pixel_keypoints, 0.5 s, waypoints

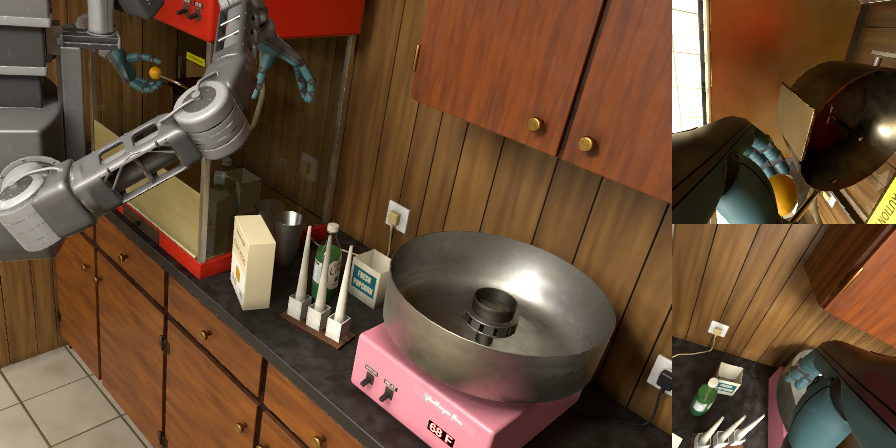R -122 -284 1437, -14 88 46, 93 -5 37, 96, tips 15 -12 123, 21 106 124, 4 106 125, -13 107 122. L -527 -448 1942, 99 14 1, 12 -83 -55, 52, tips 15 -14 124, 21 -80 125, 4 -80 126, -12 -81 122. Base. Camera 997, 13 -88 -46

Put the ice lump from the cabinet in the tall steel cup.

R449223500418305500469306500 L262260500302252505304282502t500500500i500500500m500500500r500500500 B504490461
